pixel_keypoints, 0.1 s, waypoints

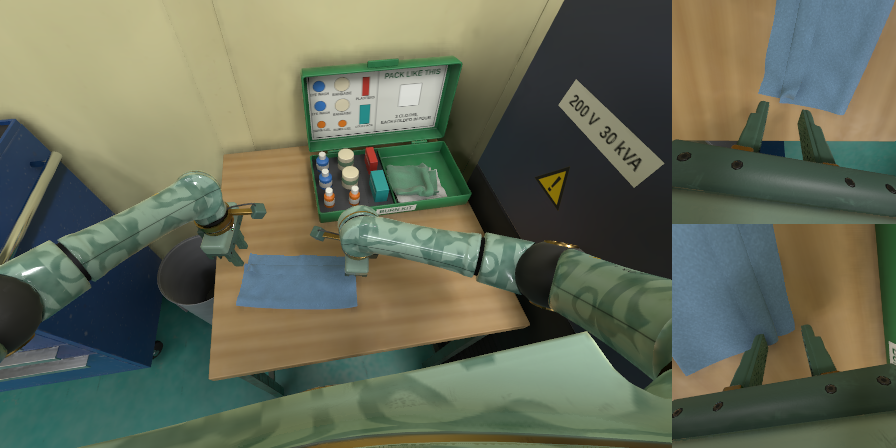R 44 87 741, 0 35 94, 4 -93 35, 40. L -220 67 701, 10 57 81, -4 82 -57, 35. Base. Head -11 56. Camera 687, 0 -56 -83

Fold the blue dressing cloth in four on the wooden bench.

R519527504516568502516532503 L380499496400560494405525500 B500500501 E505499
